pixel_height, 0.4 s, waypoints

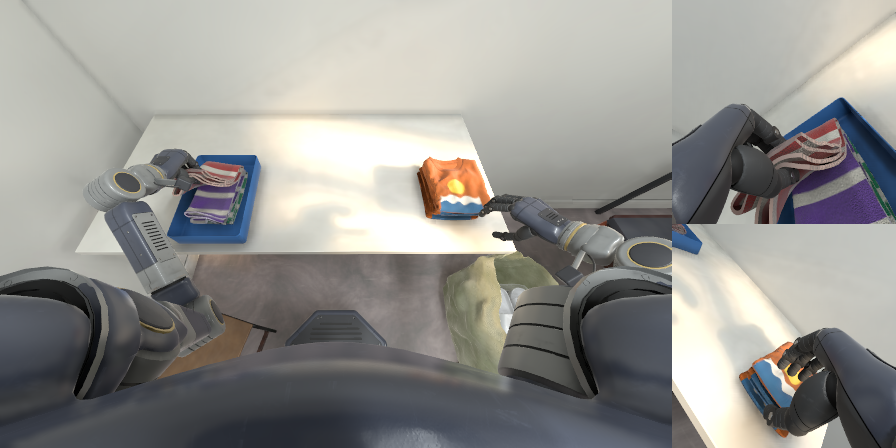R 387 490 262, -19 93 32, -46 -38 81, 45, tips 15 17 124, 21 77 126, 4 76 125, -12 76 122, -28 79 109. L -401 504 427, 0 95 31, 0 31 -95, 6, tips 15 -32 126, 22 -54 126, 3 -52 126, -13 -48 122, -27 -48 110. Base. Head 0 62. Camera 666, 0 88 47, 100 0 0

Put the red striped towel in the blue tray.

R491222176t500500500i500500500m500499500r500500500l500499500 L198185139501500500494t503473490i499513494m501507496r500501499l500500500 B500500500
